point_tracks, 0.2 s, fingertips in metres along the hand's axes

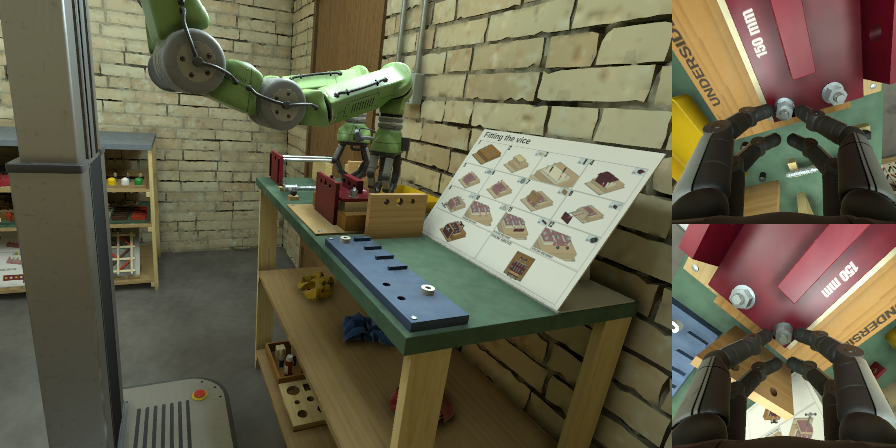R 115 -84 1012, -9 96 28, 41 -22 88, 22, tips 19 -19 147, 18 19 146, -18 10 144, -18 -10 144. L 41 -140 1178, -8 95 29, -100 -7 -5, 23, tips 19 19 146, 18 -20 146, -18 -11 144, -18 12 144. Base. Camera 1153, 8 -95 -29
0: (387.3, 140.5, 0.978)
1: (378.6, 190.6, 0.994)
2: (383.9, 188.0, 1.031)
3 thumb: (0.019, -0.019, 0.147)
4 index: (0.018, 0.019, 0.146)
5 middle: (-0.018, 0.010, 0.144)
6 ring: (-0.018, -0.010, 0.144)
10: (353.1, 132.4, 1.143)
11: (341.9, 174.0, 1.176)
12: (356.6, 175.1, 1.179)
13 thumb: (0.019, 0.019, 0.146)
14 index: (0.018, -0.020, 0.146)
15 middle: (-0.018, -0.011, 0.144)
16 ring: (-0.018, 0.012, 0.144)
base: (0.000, 0.000, 0.000)

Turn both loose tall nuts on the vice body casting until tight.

0: (387.4, 140.1, 0.987)
1: (382.9, 190.3, 1.001)
2: (380.0, 186.8, 1.040)
3 thumb: (0.019, -0.018, 0.147)
4 index: (0.018, 0.018, 0.146)
5 middle: (-0.018, 0.017, 0.146)
6 ring: (-0.018, -0.017, 0.146)
10: (350.4, 132.3, 1.140)
11: (340.3, 174.7, 1.164)
12: (352.7, 174.4, 1.186)
14 index: (0.018, -0.019, 0.147)
15 middle: (-0.018, -0.018, 0.146)
16 ring: (-0.018, 0.018, 0.146)
